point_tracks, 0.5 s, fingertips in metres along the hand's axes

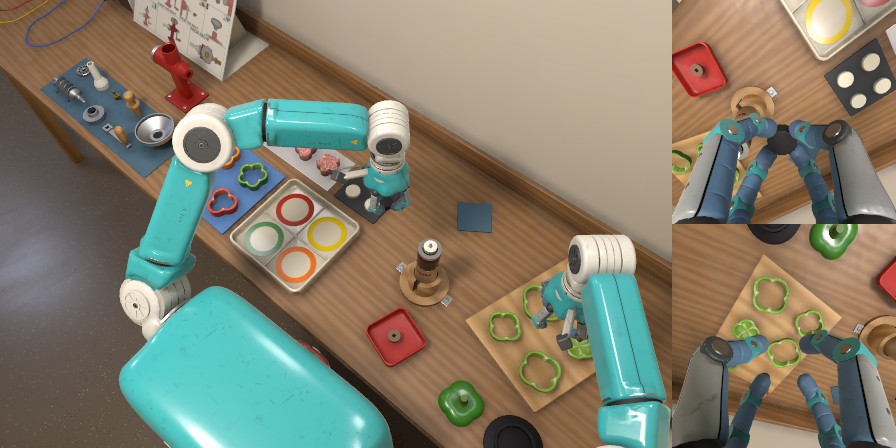R 375 157 953, 6 51 86, -36 -79 50, 40, tips 0 -27 124, 27 0 123, 0 26 124, -27 0 124. L 96 -45 1085, 6 50 86, -82 -47 33, 20, tips 0 15 123, 17 0 122, 0 -18 123, -16 0 123. Base. Camera 1166, -6 -51 -86
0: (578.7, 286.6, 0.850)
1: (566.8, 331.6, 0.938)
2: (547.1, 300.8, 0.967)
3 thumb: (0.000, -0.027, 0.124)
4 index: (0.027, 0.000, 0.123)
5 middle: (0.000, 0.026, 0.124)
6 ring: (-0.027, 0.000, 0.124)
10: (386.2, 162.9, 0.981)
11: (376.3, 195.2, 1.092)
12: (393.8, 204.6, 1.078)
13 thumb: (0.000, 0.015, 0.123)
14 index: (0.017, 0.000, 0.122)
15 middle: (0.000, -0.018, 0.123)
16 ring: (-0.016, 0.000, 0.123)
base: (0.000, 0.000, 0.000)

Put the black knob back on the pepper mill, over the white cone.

0: (578.7, 286.6, 0.850)
1: (566.8, 331.7, 0.938)
2: (546.9, 300.7, 0.967)
3 thumb: (0.000, -0.026, 0.124)
4 index: (0.026, 0.000, 0.123)
5 middle: (0.000, 0.027, 0.124)
10: (433.7, 193.9, 0.957)
11: (422.7, 226.0, 1.064)
12: (434.3, 231.9, 1.056)
13 thumb: (0.000, 0.006, 0.118)
14 index: (0.003, -0.001, 0.116)
15 middle: (0.003, -0.002, 0.115)
16 ring: (-0.003, -0.001, 0.117)
